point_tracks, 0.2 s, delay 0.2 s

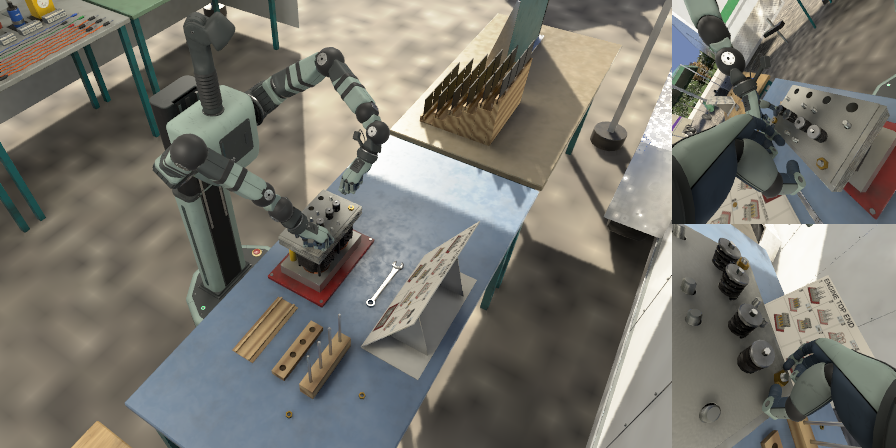R -55 71 1609, 1 67 74, 100 2 -3, 15, tips 14 20 90, 14 58 91, 5 37 62, -8 34 55. L 48 -104 1651, 2 68 74, 71 -52 47, 15, tips 14 -20 91, 14 -58 91, 5 -37 63, -8 -34 55. Base. Camera 1428, -1 -68 -74
0: (315.5, 219.6, 1.521)
1: (311.2, 246.4, 1.610)
2: (322.7, 246.7, 1.609)
3: (0.014, 0.020, 0.090)
4: (0.014, 0.058, 0.091)
5: (0.005, 0.037, 0.062)
6: (-0.008, 0.034, 0.055)
10: (350.7, 160.1, 1.563)
11: (354.3, 186.9, 1.659)
12: (346.6, 192.4, 1.643)
13: (0.014, -0.020, 0.091)
14: (0.014, -0.058, 0.091)
15: (0.005, -0.037, 0.063)
16: (-0.008, -0.034, 0.055)
base: (0.000, 0.000, 0.000)

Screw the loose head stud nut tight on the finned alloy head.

0: (315.6, 219.6, 1.521)
1: (312.2, 249.3, 1.602)
2: (321.7, 244.1, 1.616)
10: (350.6, 160.3, 1.562)
11: (354.2, 187.1, 1.658)
12: (346.5, 192.6, 1.642)
13: (0.014, -0.020, 0.090)
14: (0.014, -0.058, 0.092)
